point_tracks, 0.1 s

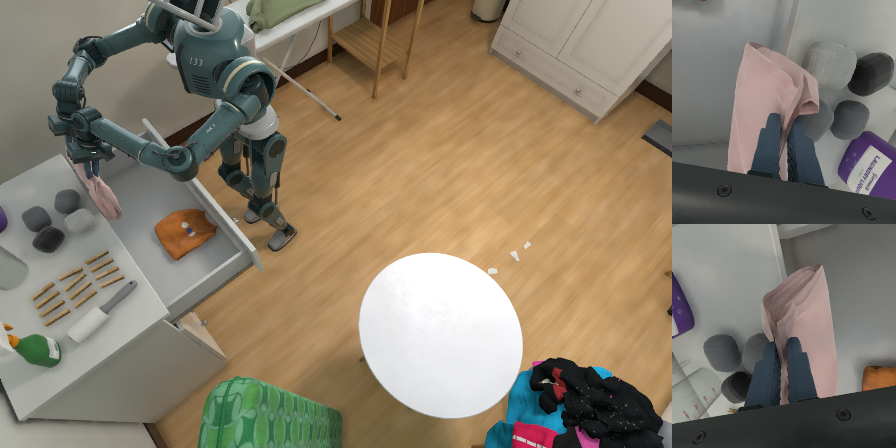R -879 -254 1299, -35 68 65, 66 -31 68, 8. L -789 -160 1252, -35 68 64, -66 31 -68, 8. Base. Camera 2134, 2 -47 -88
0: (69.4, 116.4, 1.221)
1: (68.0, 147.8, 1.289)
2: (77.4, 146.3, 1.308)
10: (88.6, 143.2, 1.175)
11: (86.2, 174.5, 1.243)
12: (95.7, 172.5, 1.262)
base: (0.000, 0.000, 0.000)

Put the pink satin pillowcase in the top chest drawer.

0: (73.3, 124.0, 1.246)
1: (71.8, 154.3, 1.314)
2: (79.7, 153.0, 1.330)
10: (92.7, 150.5, 1.201)
11: (90.2, 180.6, 1.269)
12: (98.1, 179.0, 1.285)
